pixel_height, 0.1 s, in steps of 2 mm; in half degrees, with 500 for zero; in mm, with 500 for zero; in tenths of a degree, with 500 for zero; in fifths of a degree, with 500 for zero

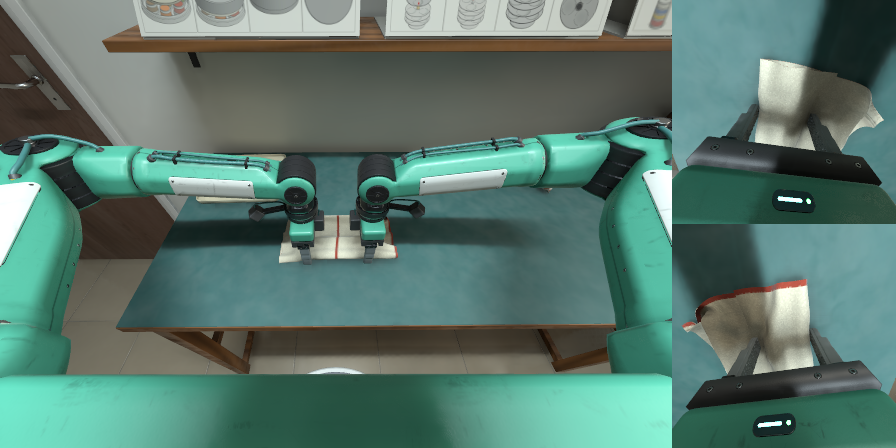R 76 493 341, 0 100 -1, 2 -1 -100, 74. L -70 493 338, 1 100 -1, -3 1 100, 74. Base. Head 0 50. Camera 1287, 0 77 64, 100 0 0

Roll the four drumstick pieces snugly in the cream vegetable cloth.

R365244397498500500500 L307245397498500500500 B500500500 E500499
